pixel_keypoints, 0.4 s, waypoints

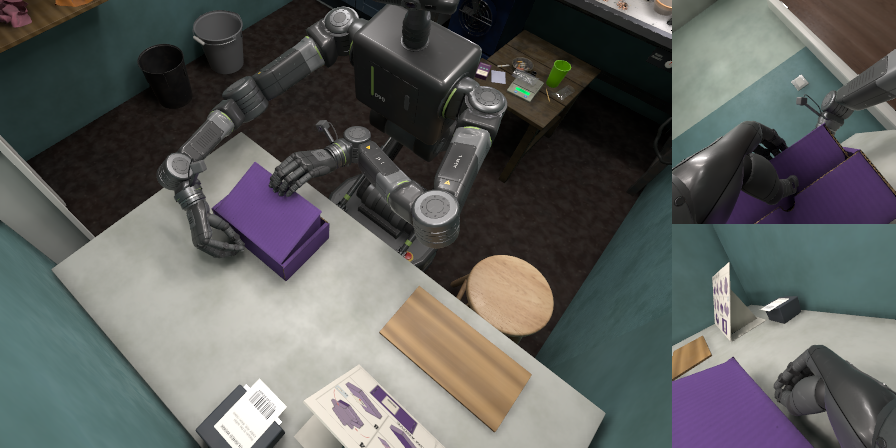R -229 52 998, 78 45 44, -21 84 -50, 0, tips 15 42 124, 21 52 126, 4 49 125, -12 51 122, -28 53 109. L -131 -88 1012, -68 71 18, 40 15 91, 33, tips 16 -24 124, 21 -72 125, 4 -72 125, -12 -70 122, -27 -70 110. Base. Camera 1804, 2 -50 -86

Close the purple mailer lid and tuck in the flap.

R355497500404524501401539498t500503499i500497499m500500500r500501500l500501500 L478388500449445493441441508t500495499i500505499m500501500r500503499l500500500 B500500500
